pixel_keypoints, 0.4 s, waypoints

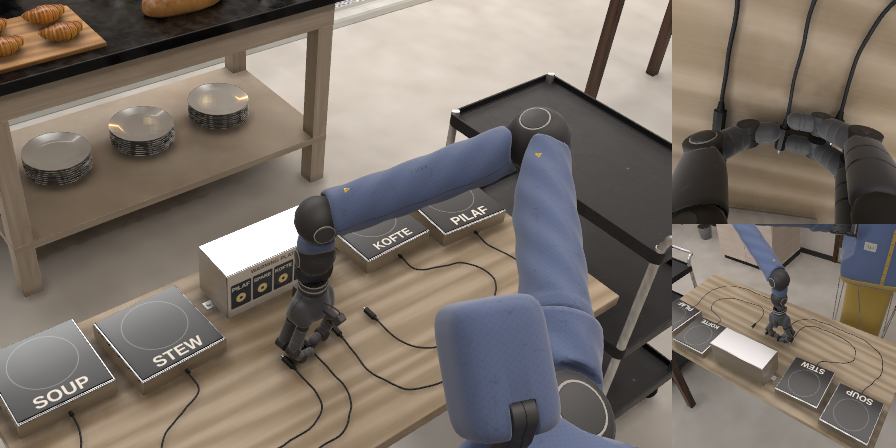R -58 262 1827, -7 76 64, -70 42 -58, 6, tips 0 -15 158, 15 13 159, -15 13 159. Camera 1371, 6 -77 -64

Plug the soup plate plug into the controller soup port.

R490616505491672504484679506t500510494i500491496m500490496
